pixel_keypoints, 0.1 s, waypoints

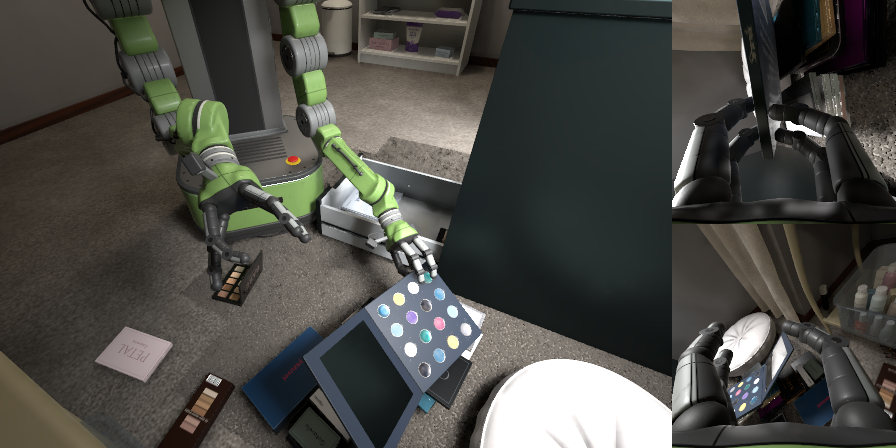R -116 45 447, 42 84 -35, -88 47 7, 64, tips 18 -74 147, 18 6 146, -18 74 147, -18 -74 147. L 203 131 766, 38 87 -32, -16 41 90, 8, tips 18 -8 126, 18 -31 148, -18 -27 146, -18 -4 136. Camera 783, -2 -74 -67

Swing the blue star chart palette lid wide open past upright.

R391445500445525500391568501t500500500i500500501m500500500r500500500 L560520514579587517582584526t500484483i500533489m500529489r500494496
